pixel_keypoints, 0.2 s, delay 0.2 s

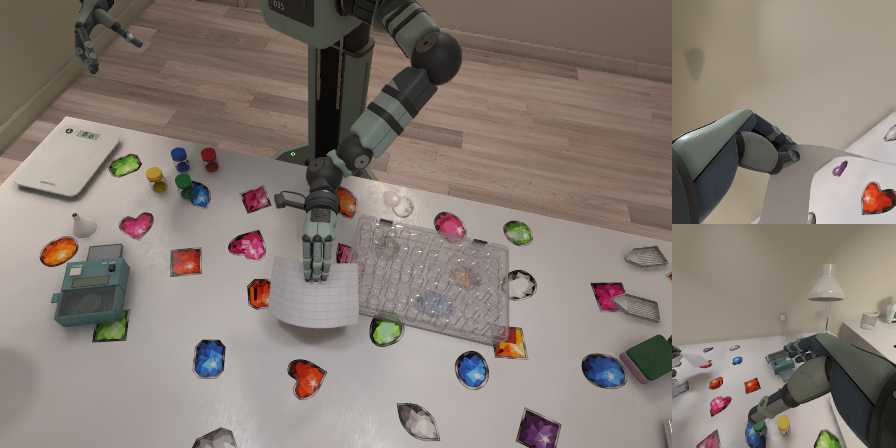R -429 -333 828, 62 76 19, -59 62 -52, 81, tips 13 -10 103, 18 89 104, 3 90 105, -11 90 102. L -43 87 726, -6 100 6, -2 -6 100, 0, tips 12 -31 104, 17 -40 105, 3 -40 104, -10 -39 102. Camera 827, 5 -59 -81

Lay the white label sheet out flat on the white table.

R235165500302229500258260500 L437525481429628483427632482t501489496i499506497m500501499r500500500
